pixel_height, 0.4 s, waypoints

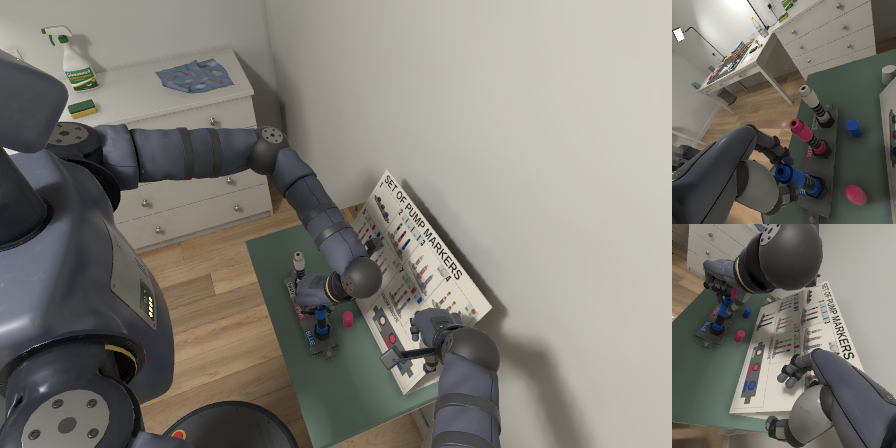R 142 727 356, 0 100 0, -8 0 100, 45, tips 15 16 124, 23 77 125, 6 77 125, -10 40 66, -22 40 60. L -56 804 500, 0 100 0, 88 0 -47, 20, tips 15 -28 125, 24 -63 125, 7 -63 126, -10 -43 56, -22 -41 51. Camera 929, -2 73 68, 100 3 0

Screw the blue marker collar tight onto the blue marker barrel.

R423350203t500500500i500500500m500500500r500500500l500500499 L318306126500440500516t500507500i500491500m500490500r500502503l500501502
